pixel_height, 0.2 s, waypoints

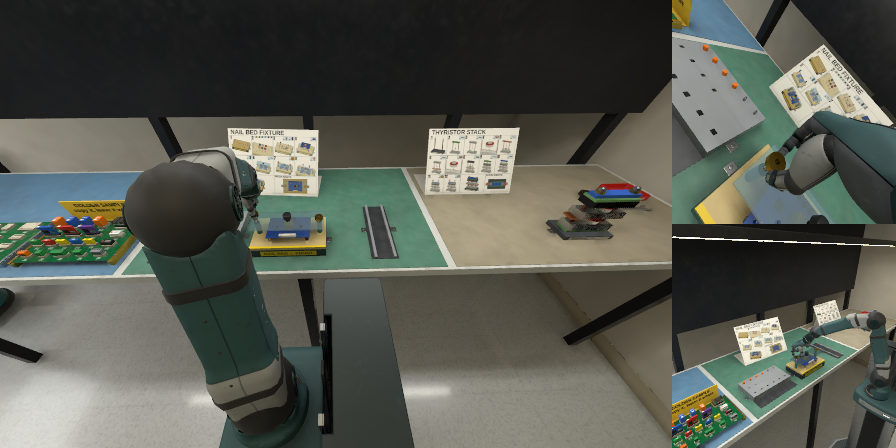R -284 505 596, 0 100 0, -27 0 96, 14, tips 15 26 124, 16 65 125, 7 45 63. Base. Head -92 43. Camera 648, 0 68 73, 100 0 0

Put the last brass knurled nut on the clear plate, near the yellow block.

R254213140500500500486t500507499i501493498m500500500 B500500500
